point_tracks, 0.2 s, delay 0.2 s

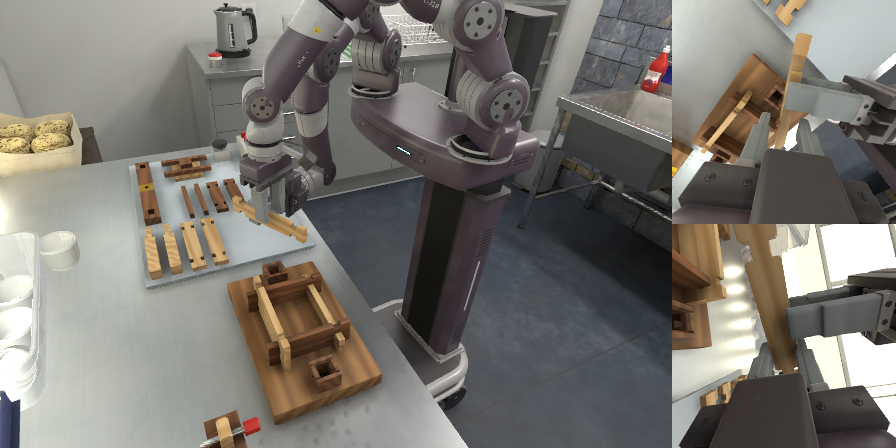R -165 -27 882, -56 46 -69, 5 -81 -58, 31. L -132 -27 845, -3 81 58, 56 -47 68, 36. Base. Camera 673, 4 -81 -58
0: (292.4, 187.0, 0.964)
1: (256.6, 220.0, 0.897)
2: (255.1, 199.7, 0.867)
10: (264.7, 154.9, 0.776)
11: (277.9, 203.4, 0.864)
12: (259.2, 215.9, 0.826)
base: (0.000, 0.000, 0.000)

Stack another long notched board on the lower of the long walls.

0: (292.4, 187.0, 0.964)
1: (256.1, 214.0, 0.888)
2: (255.5, 206.0, 0.876)
10: (265.4, 164.1, 0.786)
11: (278.2, 211.1, 0.875)
12: (259.8, 223.7, 0.837)
